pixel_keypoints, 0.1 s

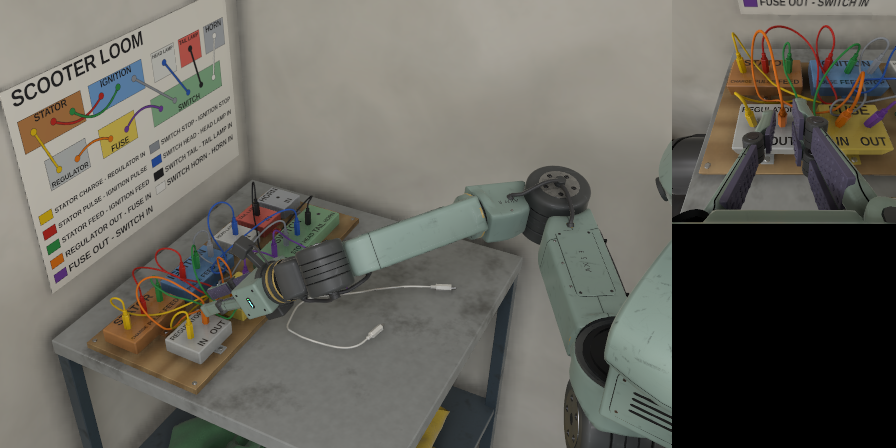R -189 126 1262, -71 27 65, 48 -49 72, 18. Base. Camera 892, -1 -83 -56

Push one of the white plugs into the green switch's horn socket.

R448563476393608478406589478 B500500500
